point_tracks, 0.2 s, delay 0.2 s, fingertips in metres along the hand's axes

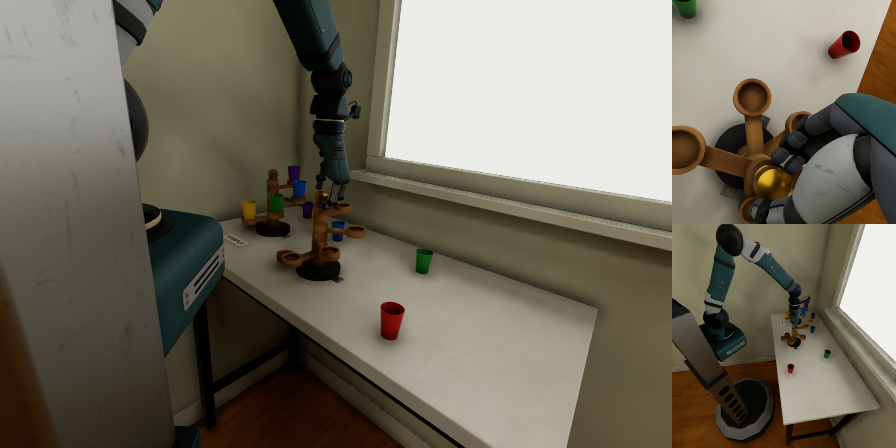R -28 -70 717, -36 57 74, 37 81 -45, 36, tips 16 22 124, 21 72 126, 4 74 126. Base. Camera 367, 6 -94 -33
0: (342.7, 153.4, 0.628)
1: (318.4, 182.9, 0.729)
2: (327.2, 201.9, 0.704)
3 thumb: (0.016, 0.022, 0.124)
4 index: (0.021, 0.072, 0.126)
5 middle: (0.004, 0.074, 0.126)
base: (0.000, 0.000, 0.000)

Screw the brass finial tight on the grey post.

0: (358.4, 150.6, 0.688)
1: (313.8, 183.3, 0.718)
2: (332.9, 199.3, 0.727)
4 index: (0.021, 0.073, 0.126)
5 middle: (0.004, 0.073, 0.126)
